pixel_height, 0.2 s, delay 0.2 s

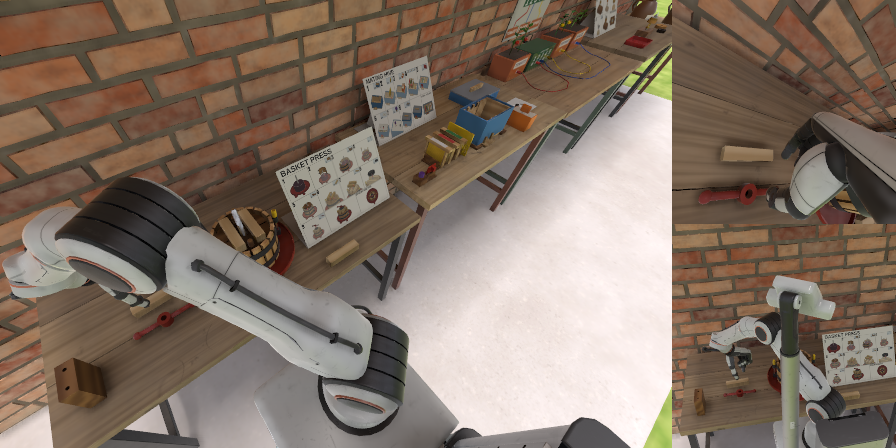R -528 739 364, 22 97 -12, -14 15 98, 34, tips 21 28 177, 21 105 178, 9 61 105, -14 57 93, -30 55 84. Base. Camera 862, 0 77 63, 100 0 0

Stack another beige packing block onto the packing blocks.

R141292108513470491499t500500500i501500500m500500500r500500500l500500500 B500500500
